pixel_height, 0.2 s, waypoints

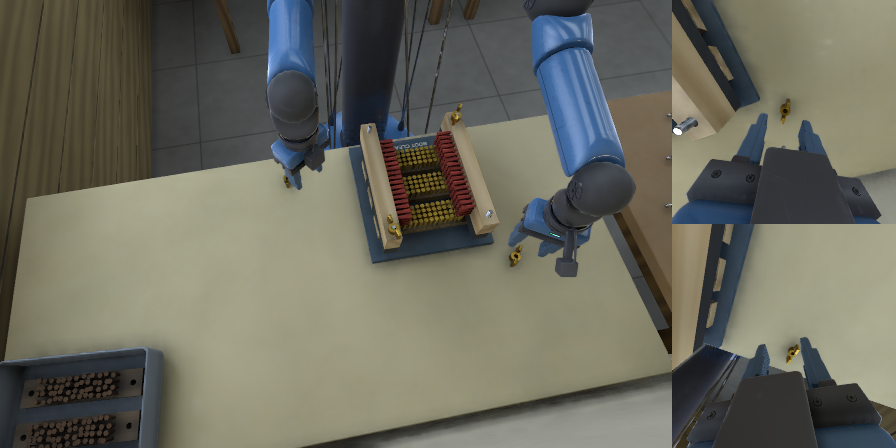R -71 690 401, 1 100 0, -70 0 -71, 46. L 357 709 255, 0 100 1, 93 0 -37, 46. Base. Camera 789, -1 92 39, 100 1 0

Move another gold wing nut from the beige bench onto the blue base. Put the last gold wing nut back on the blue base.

R293167084501548501500 L527246071499499500500 B500500500
